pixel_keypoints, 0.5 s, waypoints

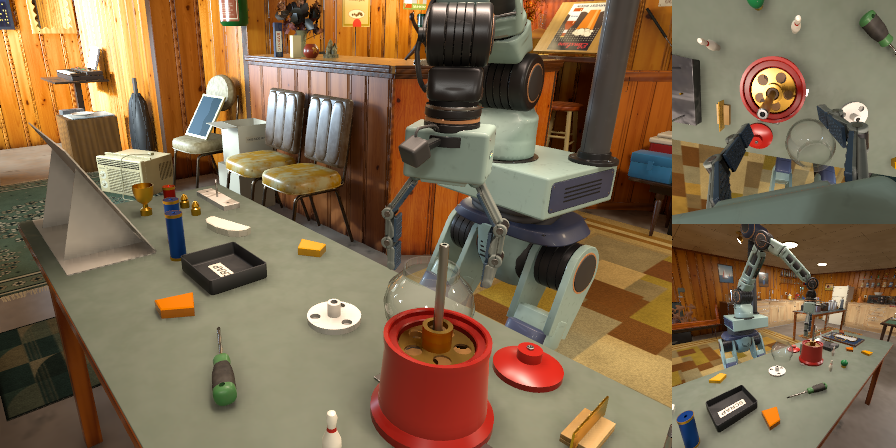R 134 55 650, 0 93 37, -91 -15 38, 109. Base. Camera 486, 0 -93 -36

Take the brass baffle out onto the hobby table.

R610464448655619448552586452 B500500500
